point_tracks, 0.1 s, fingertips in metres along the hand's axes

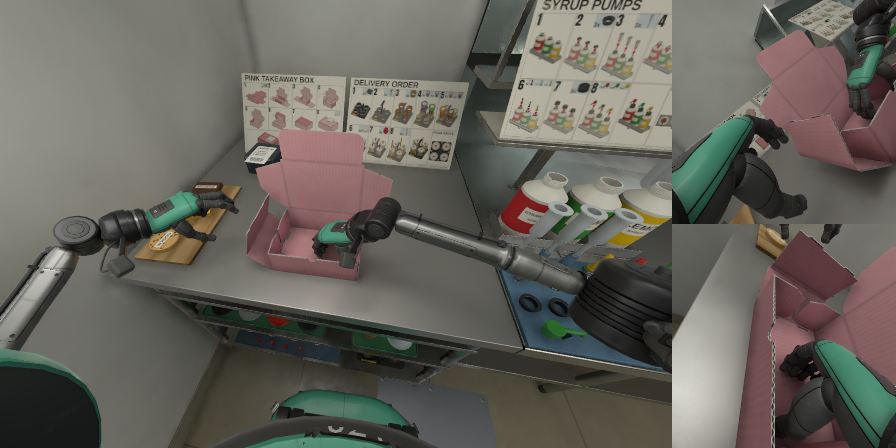R -10 90 586, 0 68 74, -85 -38 35, 60, tips 15 9 124, 21 83 126, 4 84 125, -12 85 122, -28 87 110. L -273 -3 534, 41 27 87, -59 81 3, 70, tips 15 -4 124, 24 -89 126, 6 -89 125, -10 -41 66, -21 -39 60. Base. Head 7 42. Camera 508, -1 -68 -73
0: (330.7, 226.9, 0.498)
1: (344.6, 264.2, 0.572)
2: (318.7, 250.8, 0.600)
3 thumb: (0.015, 0.009, 0.124)
4 index: (0.021, 0.083, 0.126)
5 middle: (0.004, 0.084, 0.125)
6 ring: (-0.012, 0.085, 0.122)
7 little: (-0.028, 0.087, 0.110)
10: (166.6, 204.7, 0.429)
11: (209.4, 236.9, 0.535)
12: (231.2, 206.4, 0.532)
13 thumb: (0.015, -0.004, 0.124)
14 index: (0.024, -0.089, 0.126)
15 middle: (0.006, -0.089, 0.125)
16 ring: (-0.010, -0.041, 0.066)
17 little: (-0.021, -0.039, 0.060)
base: (0.000, 0.000, 0.000)
head: (0.120, 0.733)

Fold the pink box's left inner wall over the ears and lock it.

0: (331.5, 231.2, 0.508)
1: (345.2, 267.4, 0.582)
2: (319.8, 254.3, 0.610)
3 thumb: (0.015, 0.011, 0.125)
4 index: (0.022, 0.085, 0.126)
5 middle: (0.003, 0.086, 0.126)
10: (171.9, 214.4, 0.452)
11: (215.2, 241.4, 0.559)
12: (234.4, 212.1, 0.550)
14 index: (0.023, -0.089, 0.126)
15 middle: (0.006, -0.088, 0.125)
16 ring: (-0.010, -0.040, 0.066)
17 little: (-0.020, -0.039, 0.060)
